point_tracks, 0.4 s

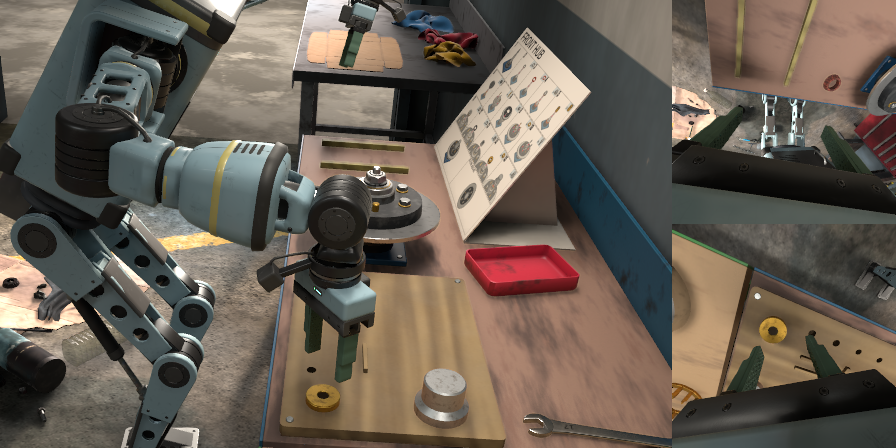R -10 171 998, -8 89 45, -57 -41 71, 59. L 25 -360 1721, -30 94 16, 8 19 -98, 110. Base. Camera 654, 7 -89 -45
0: (334.0, 275.6, 0.944)
1: (344.7, 372.6, 0.970)
2: (310.1, 339.9, 1.026)
10: (362.8, 7.0, 1.702)
11: (349.0, 60.0, 1.657)
12: (343.4, 60.7, 1.784)
base: (0.000, 0.000, 0.000)

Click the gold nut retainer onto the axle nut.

0: (330.6, 287.4, 0.930)
1: (341.9, 385.7, 0.955)
2: (306.9, 352.1, 1.012)
10: (362.8, 7.0, 1.702)
11: (349.1, 60.0, 1.657)
12: (343.4, 60.7, 1.784)
